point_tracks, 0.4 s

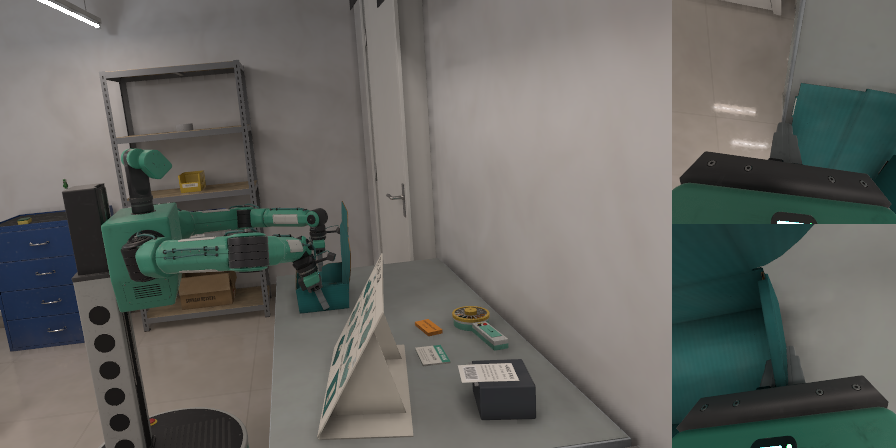R -36 265 1793, 42 88 20, 7 19 -98, 9. L -63 179 2239, 7 98 18, 6 18 -98, 0. Base. Camera 647, -9 -97 -21
0: (308.4, 271.9, 1.768)
1: (323.8, 301.9, 1.807)
2: (324.2, 304.9, 1.778)
10: (317.5, 238.0, 2.216)
11: (319.9, 267.0, 2.229)
12: (319.7, 265.7, 2.248)
base: (0.000, 0.000, 0.000)

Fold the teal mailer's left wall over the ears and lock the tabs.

0: (308.3, 279.5, 1.773)
1: (325.1, 308.9, 1.809)
2: (325.5, 311.8, 1.782)
10: (318.0, 239.8, 2.218)
11: (320.4, 268.8, 2.230)
12: (320.2, 267.5, 2.250)
